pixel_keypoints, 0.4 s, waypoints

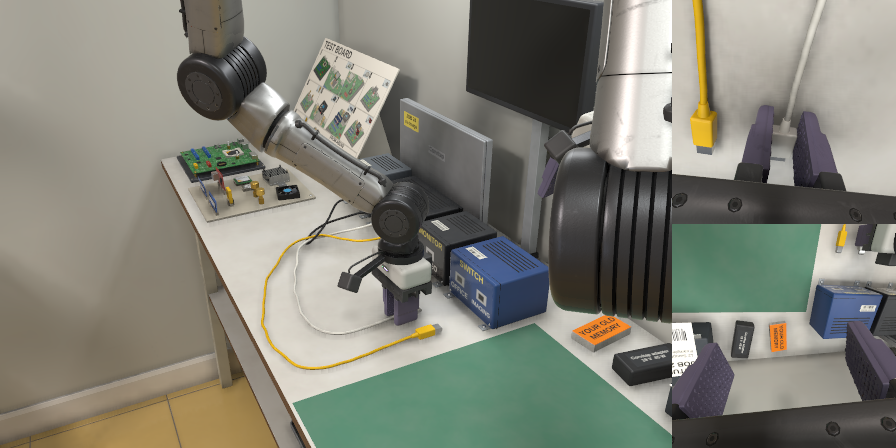R 289 -18 729, -18 78 60, -63 -56 54, 94. L 103 137 1019, 5 89 45, -44 -39 81, 20. Base. Camera 604, -5 -89 -45

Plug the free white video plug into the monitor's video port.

R800337500 L562508490559604483566614498 B500500500
